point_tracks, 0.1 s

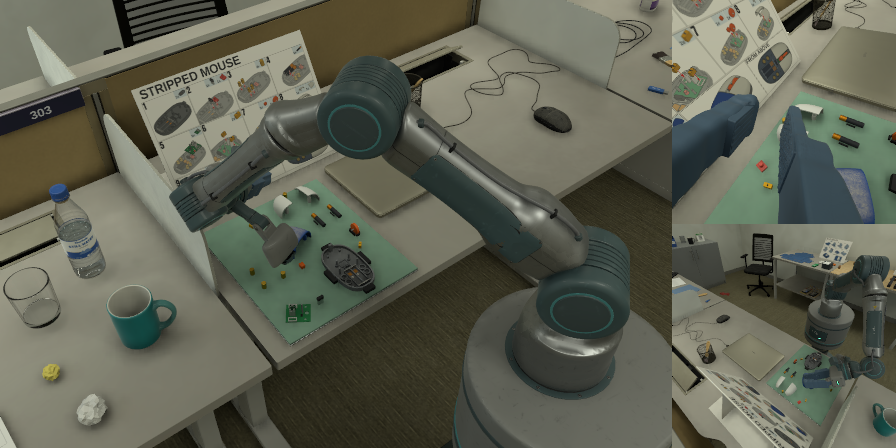R -149 -92 1326, 33 -23 92, 82 56 -15, 25. Base. Camera 981, -3 -73 -69
0: (233.6, 188.5, 1.216)
1: (252.6, 171.5, 1.330)
2: (270.2, 183.5, 1.323)
base: (0.000, 0.000, 0.000)

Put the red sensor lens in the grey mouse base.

0: (242.0, 194.5, 1.234)
1: (247.4, 175.8, 1.347)
2: (268.0, 182.2, 1.346)
